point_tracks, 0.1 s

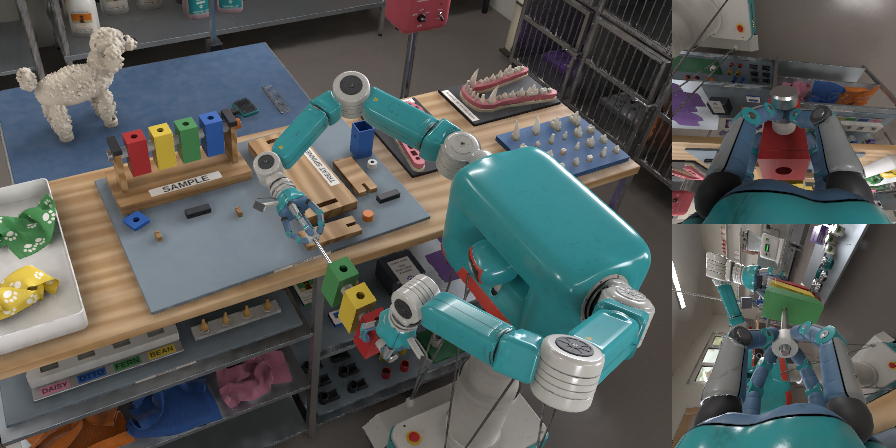R -54 24 1548, 50 73 -46, 30 36 89, 21, tips 0 -16 122, 18 0 122, 0 18 122, -16 0 123. L 102 248 1395, -20 53 82, -25 78 -57, 36, tips 0 10 121, 10 0 123, 0 -40 122, -40 0 122. Base. Camera 1256, 6 -72 -69
0: (286.5, 196.0, 1.603)
1: (308.2, 230.3, 1.530)
2: (314.1, 236.5, 1.566)
3: (0.000, -0.016, 0.122)
4: (0.018, 0.000, 0.122)
5: (0.000, 0.018, 0.122)
6: (-0.016, 0.000, 0.123)
10: (401.0, 319.3, 1.296)
11: (381.8, 355.7, 1.379)
12: (387.6, 331.5, 1.411)
13: (0.000, 0.010, 0.121)
14: (0.010, 0.000, 0.123)
15: (0.000, -0.040, 0.122)
16: (-0.040, 0.000, 0.122)
base: (0.000, 0.000, 0.000)

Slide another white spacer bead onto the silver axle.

0: (287.3, 197.5, 1.600)
1: (310.2, 233.1, 1.533)
2: (313.9, 236.9, 1.556)
3: (0.000, -0.006, 0.117)
4: (0.002, 0.000, 0.114)
5: (0.001, 0.002, 0.114)
6: (0.000, 0.000, 0.115)
10: (401.8, 319.6, 1.294)
11: (382.7, 351.9, 1.383)
12: (387.0, 334.1, 1.406)
13: (0.002, -0.012, 0.106)
14: (-0.028, 0.008, 0.086)
15: (0.009, 0.001, 0.101)
16: (0.002, 0.005, 0.099)
